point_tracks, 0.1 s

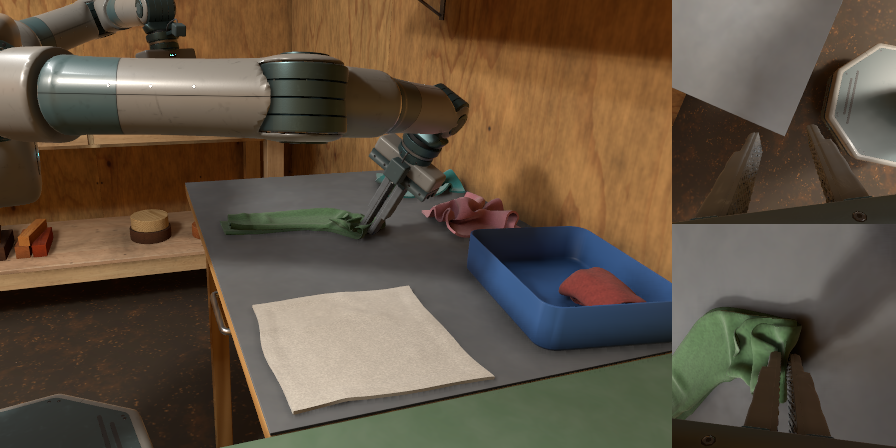R 67 0 1087, -41 71 57, 69 65 -31, 8. L -353 -226 1314, 17 97 19, -64 25 -73, 50. Base. Camera 1203, 3 -94 -35
0: (400.5, 174.7, 1.019)
1: (365.1, 218.1, 1.092)
2: (375.9, 227.9, 1.083)
10: (168.7, 70.6, 1.291)
11: (167.3, 126.2, 1.288)
12: (193.0, 122.2, 1.339)
base: (0.000, 0.000, 0.000)

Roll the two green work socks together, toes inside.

0: (388.5, 156.2, 1.023)
1: (362.4, 208.5, 1.089)
2: (374.3, 216.1, 1.078)
10: (168.5, 70.6, 1.291)
11: (167.2, 126.1, 1.288)
12: (192.8, 122.1, 1.339)
